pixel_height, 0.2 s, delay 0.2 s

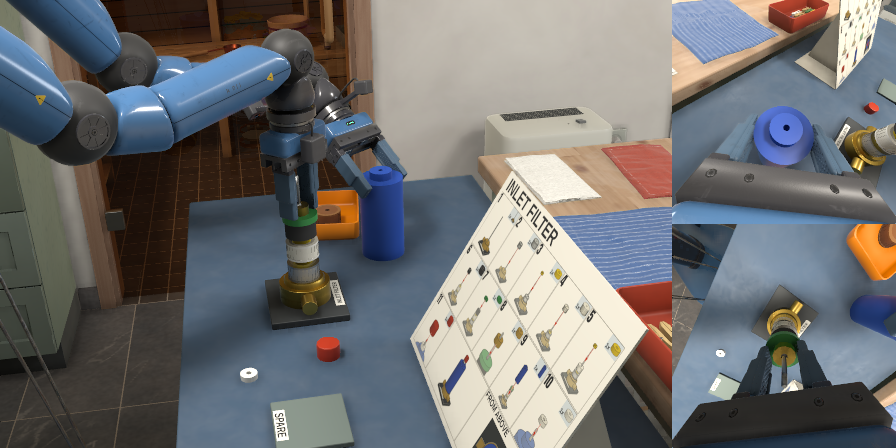R -82 527 1170, 0 100 0, 60 0 80, 37. L 46 563 1332, 53 61 -59, -74 0 -67, 72. Base. Camera 695, -2 43 90, 100 5 0

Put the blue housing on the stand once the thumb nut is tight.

R298204168500441500500 L380180132500500500495 B500500500
